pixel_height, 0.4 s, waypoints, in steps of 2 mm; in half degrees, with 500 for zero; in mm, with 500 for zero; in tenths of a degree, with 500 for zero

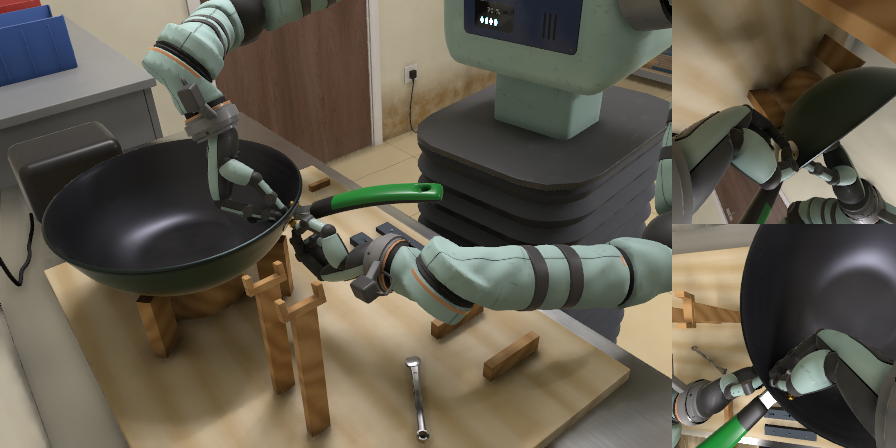R -99 379 600, 83 46 -31, -51 86 -9, 0, tips 12 34 104, 18 40 105, 3 40 105. L -79 397 594, -70 -49 52, 35 -87 -35, 0, tips 15 -32 90, 16 -42 90, 6 -37 55. Base. Camera 1397, -4 56 83, 100 7 0

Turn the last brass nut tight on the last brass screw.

R276212508500500500501t501505498i500497499m500500500 L294226500500500500500t500498500i500501500m500500501 B500500500
